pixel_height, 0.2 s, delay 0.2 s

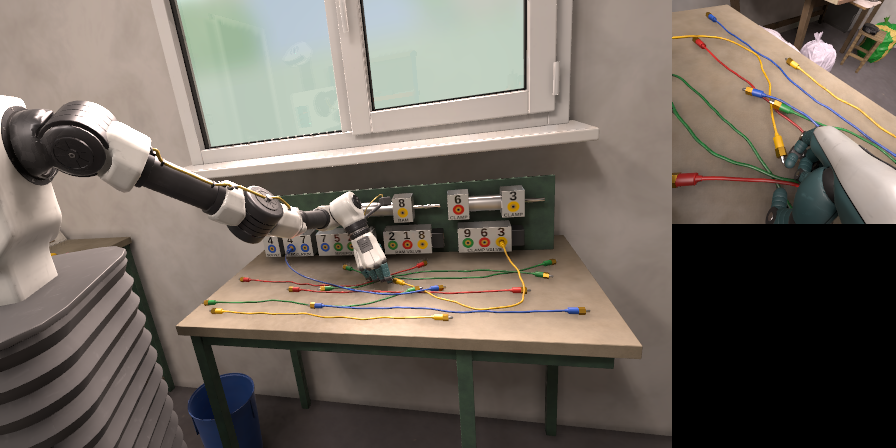R 77 471 977, 33 91 24, 9 22 -97, 14, tips 18 26 106, 17 68 107, 7 43 74, -10 40 66, -21 39 60. Base. Camera 478, -4 29 96, 99 14 0

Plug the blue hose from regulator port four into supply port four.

R387271023t500500500i500500500m500501499r500500500l501500499 B500500500
